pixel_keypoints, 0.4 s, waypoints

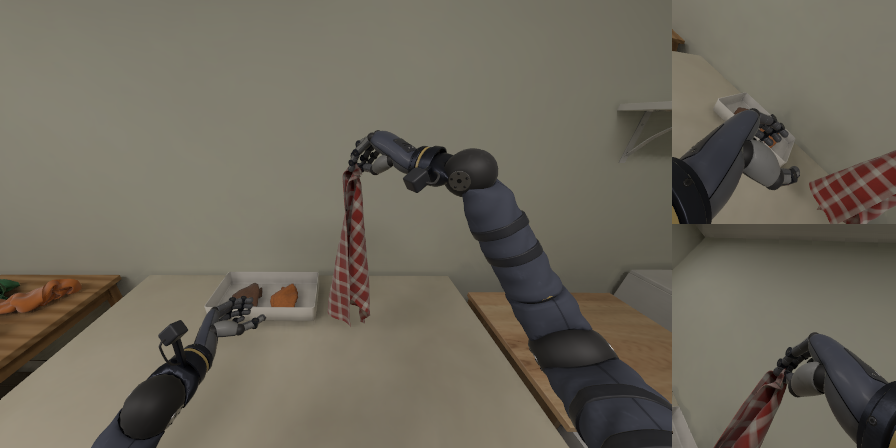R 43 -122 489, -57 25 79, -38 -92 1, 0, tips 9 51 119, 23 49 123, 3 62 128, -13 50 122, -27 52 110. L -195 204 528, 71 -6 70, 68 31 -66, 49, tips 15 -15 124, 21 -79 125, 4 -79 125, -13 -80 122, -27 -82 110. Base. Head 0 25. Camera 1510, 0 -91 -42

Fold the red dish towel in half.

R561371500t510525485i496486493m502483492r500500500l500500500 L359657500423639504412616496t500500500i500500500m500500500r500501500l500501500 B500500500
